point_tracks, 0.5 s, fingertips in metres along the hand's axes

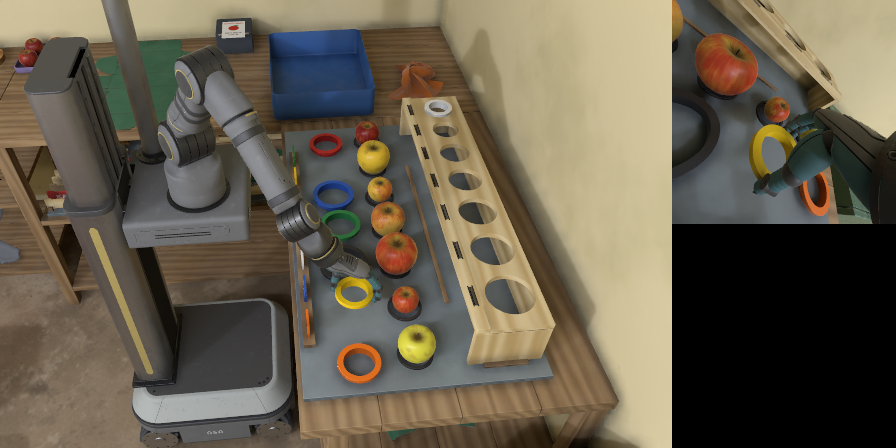R 38 135 1220, 0 71 70, 98 15 -15, 72, tips 13 -4 104, 18 81 106, 3 81 105. Base. Camera 1028, 0 -71 -70
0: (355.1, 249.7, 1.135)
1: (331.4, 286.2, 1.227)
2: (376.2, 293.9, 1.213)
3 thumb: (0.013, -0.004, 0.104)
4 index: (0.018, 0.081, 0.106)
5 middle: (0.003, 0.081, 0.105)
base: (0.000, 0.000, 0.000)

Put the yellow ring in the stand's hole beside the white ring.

0: (391.6, 185.9, 1.180)
1: (362.6, 227.1, 1.260)
2: (399.0, 230.4, 1.267)
3 thumb: (0.013, 0.008, 0.106)
4 index: (0.018, 0.075, 0.106)
5 middle: (0.003, 0.075, 0.105)
